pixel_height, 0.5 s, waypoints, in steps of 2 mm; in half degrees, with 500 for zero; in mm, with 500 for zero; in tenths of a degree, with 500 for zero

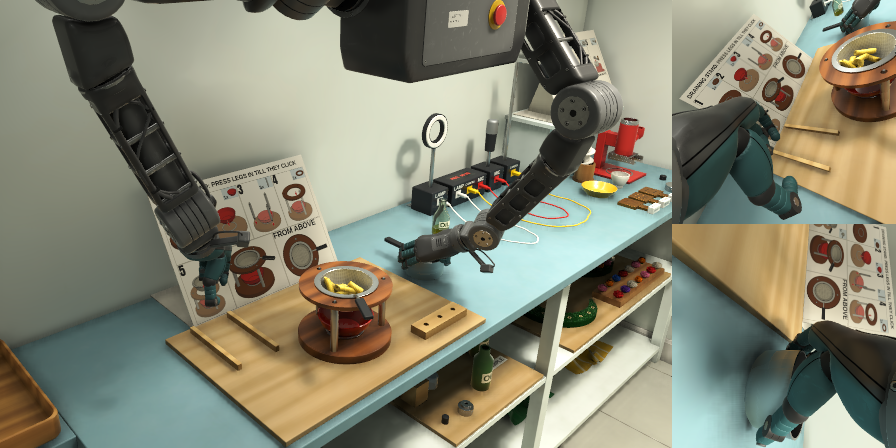R 231 730 1402, -7 70 71, -99 0 -11, 92, tips 15 -11 123, 21 95 125, 4 97 126, -12 96 122. L -193 568 960, 0 100 0, -3 0 -100, 34, tips 15 -13 109, 15 -80 110, 6 -43 74, -10 -40 66. Base. Camera 1538, 1 41 91, 100 -2 0

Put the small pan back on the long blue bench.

R423262404500500500504t500496498i500504500m500503500r500503500 Lt500500500i500500500m500500500r500499499
